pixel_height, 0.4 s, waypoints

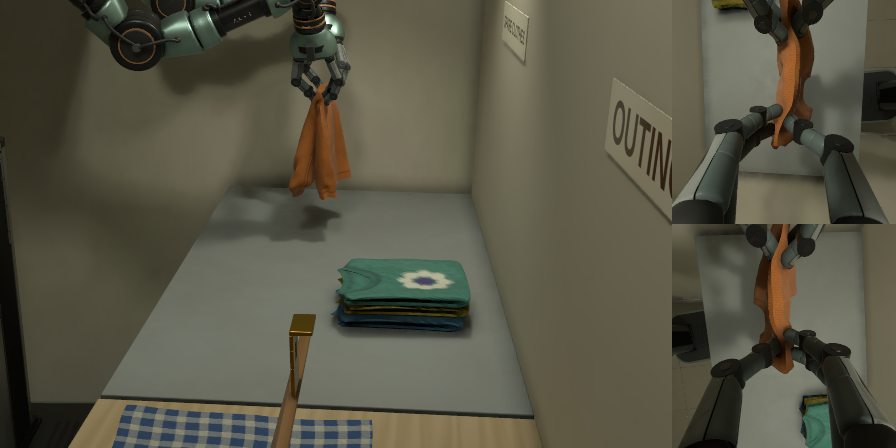R -26 328 1724, 12 93 34, 99 -9 -10, 3, tips 0 -11 146, 12 7 148, -12 13 146. L -17 327 1830, 6 93 -36, -99 10 10, 3, tips 0 7 146, 12 -9 148, -12 -16 146. Base. Camera 628, 1 33 95, 100 -2 0

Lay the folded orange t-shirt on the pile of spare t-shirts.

R323094299500490500497t500511496i500490496m500496499 L323083301500490500497t500490496i500510495m500505498 B500500500
